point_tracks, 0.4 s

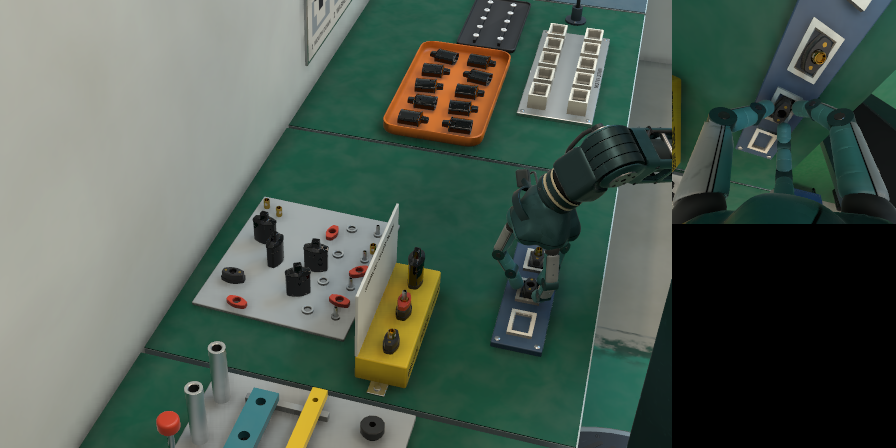R 281 84 1432, 0 80 61, 94 21 -27, 25, tips 0 -23 153, 18 10 153, -17 10 153. Base. Camera 979, 0 -79 -62
0: (543.7, 214.3, 1.359)
1: (517.1, 278.6, 1.438)
2: (548.9, 285.8, 1.426)
3: (0.000, -0.023, 0.153)
4: (0.018, 0.010, 0.153)
5: (-0.017, 0.010, 0.153)
base: (0.000, 0.000, 0.000)

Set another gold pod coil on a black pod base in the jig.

0: (544.1, 211.7, 1.356)
1: (515.6, 275.8, 1.436)
2: (551.1, 283.8, 1.422)
3: (0.000, -0.024, 0.153)
4: (0.021, 0.012, 0.153)
5: (-0.021, 0.012, 0.153)
base: (0.000, 0.000, 0.001)
